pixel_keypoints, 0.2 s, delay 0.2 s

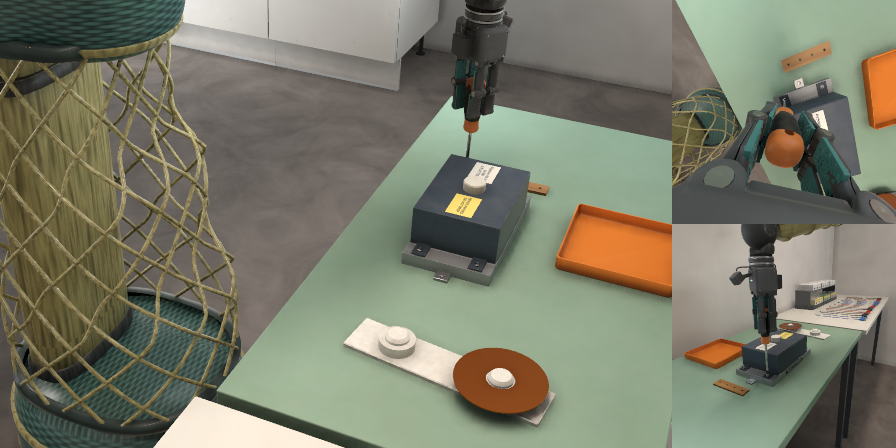R 240 -215 1618, -3 84 55, 50 49 -71, 31. Camera 1701, 3 -84 -54

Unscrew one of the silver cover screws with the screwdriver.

R643217499629307498641321501
